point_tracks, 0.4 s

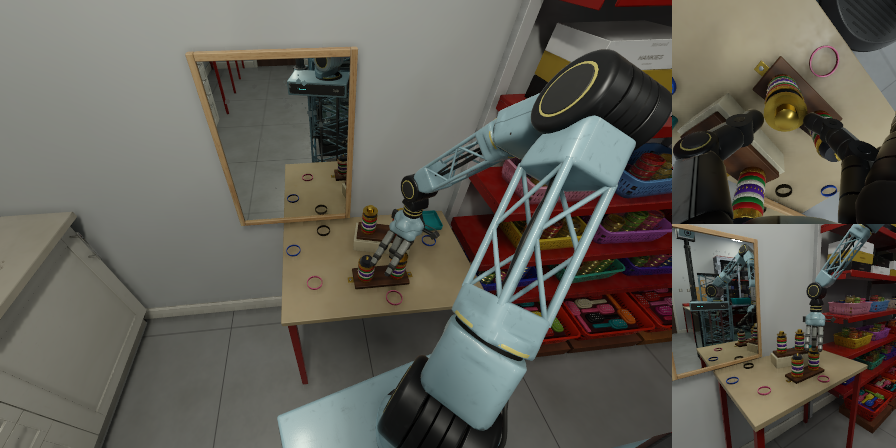R 233 94 1042, -4 73 68, -69 47 -55, 48, tips 0 -37 175, 30 124 157, 0 34 178, -30 125 157. Base. Camera 956, 0 -71 -71
0: (407.3, 224.9, 0.961)
1: (405.6, 244.6, 1.061)
2: (394.9, 254.5, 1.024)
3: (0.000, -0.037, 0.175)
4: (0.030, 0.124, 0.157)
5: (0.000, 0.034, 0.178)
6: (-0.030, 0.125, 0.157)
base: (0.000, 0.000, 0.000)

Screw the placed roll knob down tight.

0: (405.7, 224.4, 0.962)
1: (397.9, 243.1, 1.066)
2: (402.4, 256.2, 1.018)
3: (0.000, -0.034, 0.175)
5: (0.000, 0.031, 0.178)
